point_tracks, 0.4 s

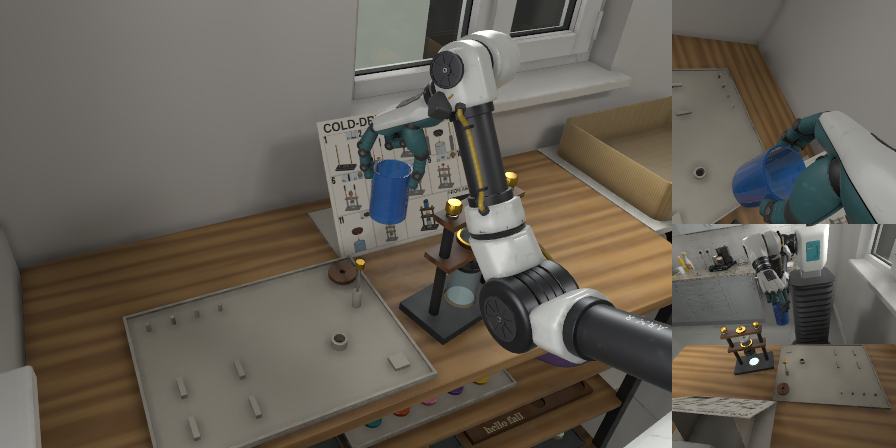R 85 -76 889, -4 80 60, -88 -31 37, 53, tips 15 12 124, 24 80 125, 7 80 125, -10 43 56, -22 42 51. Base. Camera 825, 4 -80 -60
0: (398.3, 100.3, 0.817)
1: (412.6, 180.1, 0.875)
2: (368.8, 166.6, 0.902)
3: (0.015, 0.012, 0.124)
4: (0.024, 0.080, 0.125)
5: (0.007, 0.080, 0.125)
6: (-0.010, 0.043, 0.056)
7: (-0.022, 0.042, 0.051)
base: (0.000, 0.000, 0.000)

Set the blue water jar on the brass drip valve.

0: (460.1, 80.9, 0.851)
1: (465.5, 157.7, 0.912)
2: (430.4, 147.8, 0.934)
3: (0.016, 0.027, 0.122)
4: (0.023, 0.072, 0.124)
5: (0.006, 0.073, 0.124)
6: (-0.011, 0.043, 0.056)
7: (-0.021, 0.042, 0.051)
